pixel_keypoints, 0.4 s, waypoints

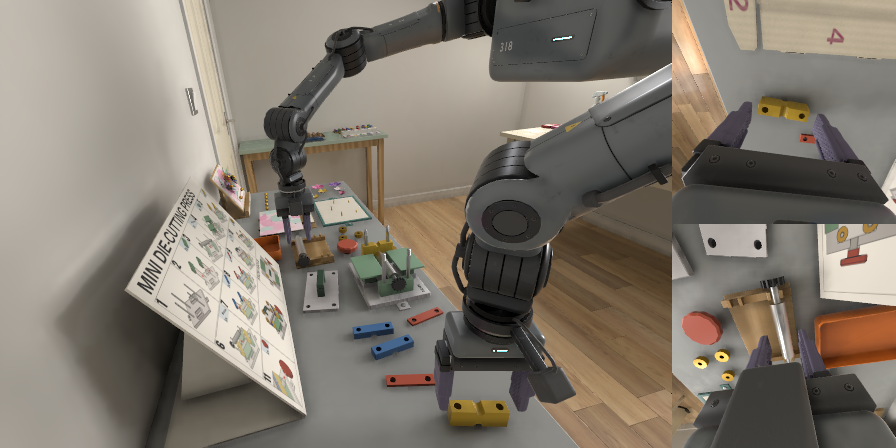R -100 32 842, 7 90 43, -97 16 -18, 40. L 188 224 411, 7 90 43, -100 4 9, 86. Base. Camera 439, -7 -90 -42

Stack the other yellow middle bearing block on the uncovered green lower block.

R456453502473514500451519500 L653668523
